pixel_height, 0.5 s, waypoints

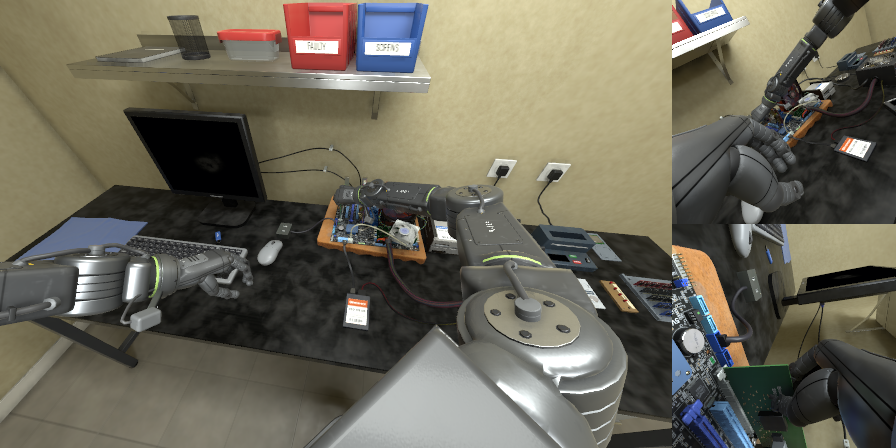R 22 548 676, -6 77 63, -98 -18 12, 0, tips 11 35 103, 20 42 105, 5 43 105, -8 36 47, -18 35 43. L -183 395 236, 34 94 4, -56 23 -79, 17, tips 13 -25 104, 20 -54 105, 6 -55 105, -8 -34 56, -18 -33 50. Camera 645, 0 70 72, 100 0 0

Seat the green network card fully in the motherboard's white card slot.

R341205083499500500500t507535477i494480489m499482488r500500500l500500500 L239285249500500500499t500500500i500500500m500499500r500500500l500500499
